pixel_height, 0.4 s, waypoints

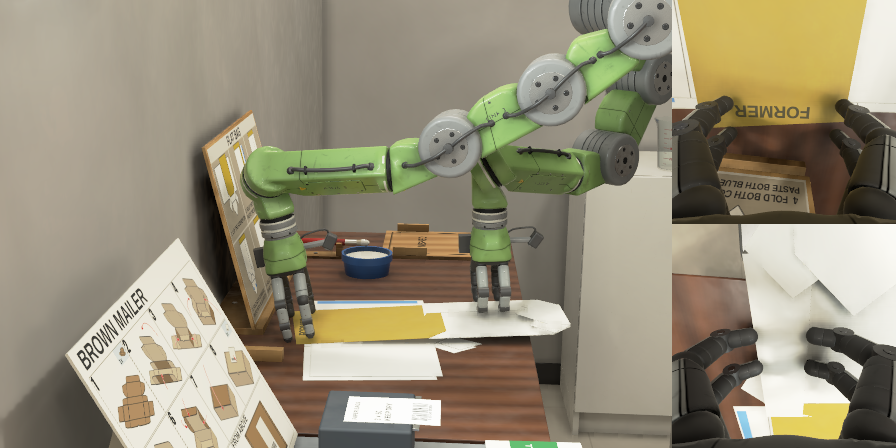R 267 604 1858, 4 100 3, -1 3 -100, 43, tips 18 -31 131, 18 28 130, -18 28 130, -18 -30 131. L -62 599 1782, 20 98 0, 1 0 -100, 104, tips 18 60 147, 18 -60 147, -18 -61 146, -18 61 146. Base. Camera 617, 0 24 97, 100 0 0

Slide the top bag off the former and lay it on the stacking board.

R508307013500499499485t500503499i500495498m500495498r500507497 L300321014500500499501t501501499i500499500m500502501r500497501 B500500500
